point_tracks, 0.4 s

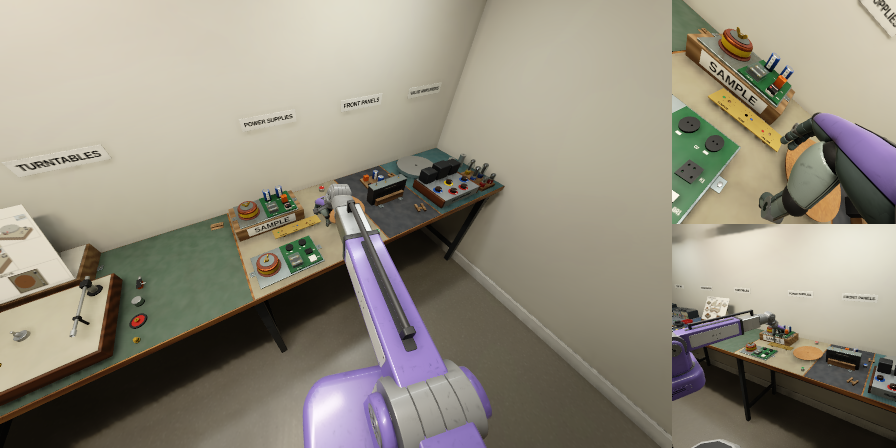R -57 -27 971, 0 70 72, -50 -62 61, 70, tips 15 5 122, 23 90 122, 7 90 123, -9 31 79, -18 32 70. Base. Camera 836, 0 -70 -72
0: (320.6, 195.0, 0.885)
1: (326.8, 223.2, 0.943)
2: (317.3, 210.6, 0.998)
3: (0.015, 0.005, 0.122)
4: (0.023, 0.090, 0.122)
5: (0.007, 0.090, 0.123)
6: (-0.009, 0.031, 0.079)
7: (-0.018, 0.032, 0.070)
base: (0.000, 0.000, 0.000)

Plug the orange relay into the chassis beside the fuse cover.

0: (320.6, 195.0, 0.885)
1: (326.9, 223.2, 0.944)
2: (317.3, 210.6, 0.999)
4: (0.023, 0.091, 0.122)
6: (-0.009, 0.032, 0.078)
7: (-0.018, 0.032, 0.071)
base: (0.075, -0.097, -0.003)
